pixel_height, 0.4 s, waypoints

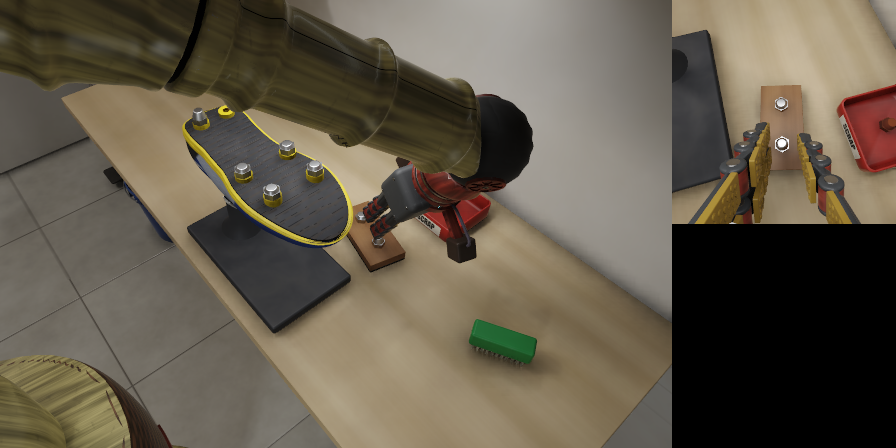R 70 539 488, -22 86 46, 90 -1 44, 27. Camera 632, 0 75 66, 100 1 0

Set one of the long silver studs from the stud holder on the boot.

R379232044488503494500
